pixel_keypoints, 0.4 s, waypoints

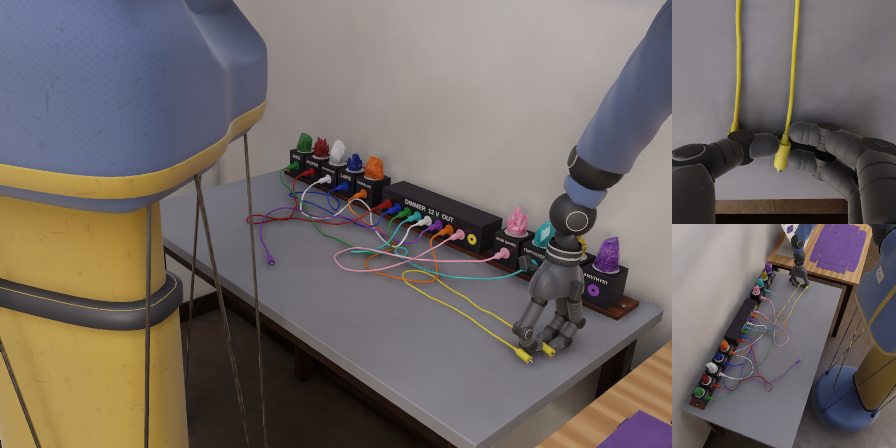R 380 227 1279, -9 93 36, 85 -12 52, 8, tips 0 -16 159, 15 14 160, -15 14 160. Base. Camera 723, 2 -91 -41

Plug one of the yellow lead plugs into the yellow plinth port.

R717595500699684501707680499t500497500i500492500m500502500 B500500500
